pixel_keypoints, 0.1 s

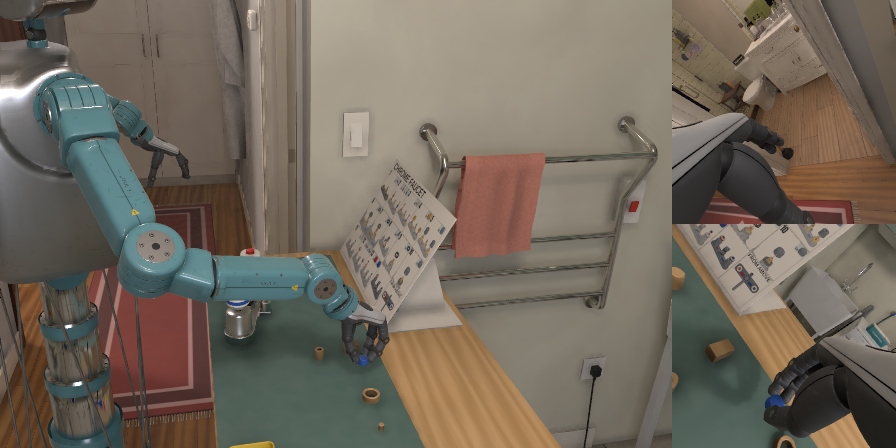R 51 250 1240, -2 93 38, 87 -17 46, 12, tips 15 32 124, 24 58 126, 6 61 126. L -479 -128 1851, -2 92 39, -71 27 -66, 96, tips 15 12 123, 21 -106 124, 4 -106 125. Base. Camera 780, 2 -92 -39

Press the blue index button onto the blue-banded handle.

R506586510499669512508665509t501509498i499495499m500496498 L329371500 B500500500
